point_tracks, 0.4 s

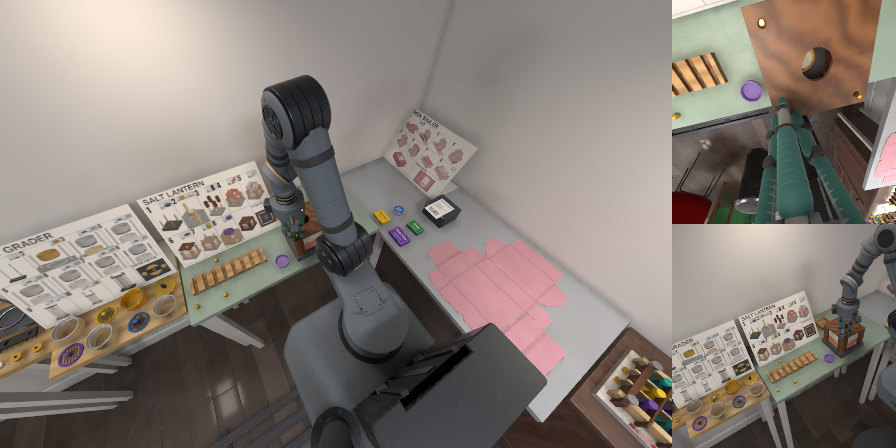R -147 38 816, -1 59 81, 50 -70 51, 25. Base. Camera 839, 0 -59 -81
0: (289.6, 213.0, 0.719)
1: (291.0, 238.0, 0.805)
2: (298.3, 229.2, 0.828)
base: (0.000, 0.000, 0.000)

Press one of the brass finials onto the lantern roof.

0: (289.8, 212.7, 0.718)
1: (292.6, 236.1, 0.808)
2: (297.0, 230.6, 0.822)
